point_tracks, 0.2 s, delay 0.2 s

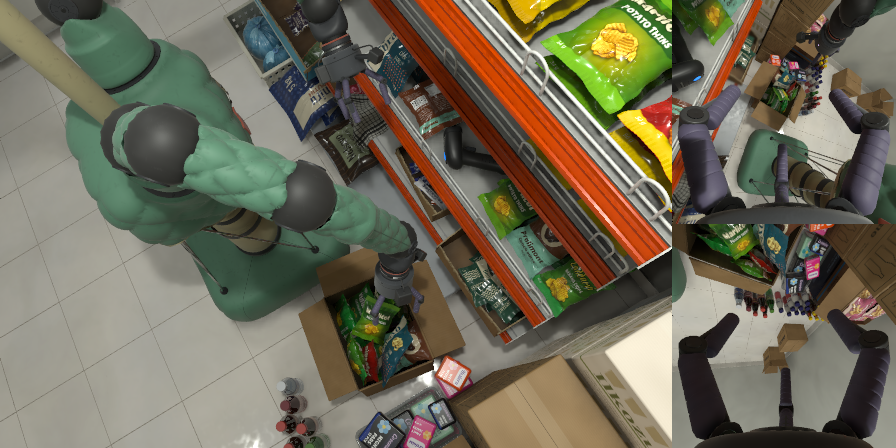R 128 194 1202, 3 67 74, 98 13 -15, 102. L 64 -239 1130, 39 86 32, -29 45 -85, 102. Camera 1860, -17 -30 -94
0: (392.9, 275.5, 1.114)
1: (364.2, 302.2, 1.212)
2: (416.2, 310.3, 1.193)
10: (343.0, 61.6, 1.092)
11: (357.1, 122.0, 1.078)
12: (370.6, 107.2, 1.182)

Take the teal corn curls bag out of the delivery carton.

0: (402.0, 264.8, 1.140)
1: (372.4, 301.7, 1.216)
2: (424.5, 304.6, 1.208)
10: (346.9, 69.5, 1.074)
11: (363.4, 131.1, 1.065)
12: (370.5, 114.8, 1.171)
